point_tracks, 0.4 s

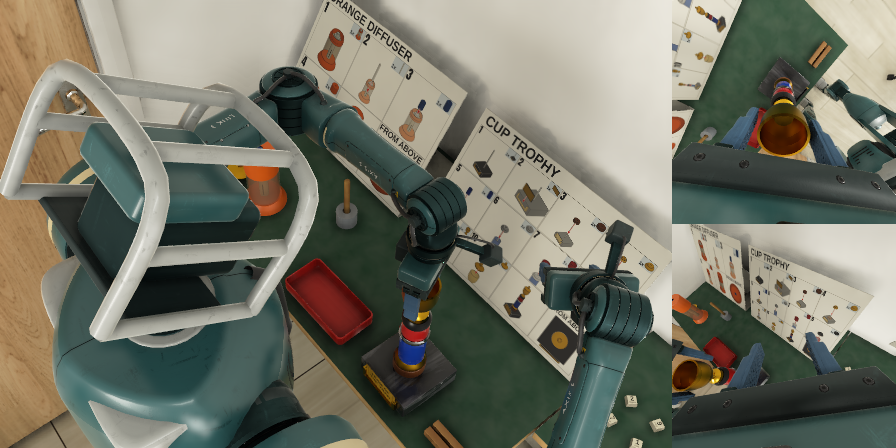R 331 68 1084, 4 -17 98, 100 4 -3, 59. L 130 104 1155, 0 61 80, -48 70 -53, 68. Base. Camera 2021, 0 -60 -80
0: (593.7, 293.6, 0.965)
1: (540.6, 270.0, 1.085)
2: (596.5, 272.5, 1.082)
10: (429.1, 245.4, 1.059)
11: (408.8, 314.1, 1.131)
12: (433.6, 270.5, 1.178)
base: (0.000, 0.000, 0.000)

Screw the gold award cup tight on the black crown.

10: (428.6, 243.9, 1.059)
11: (434.3, 313.9, 1.130)
12: (408.7, 267.8, 1.180)
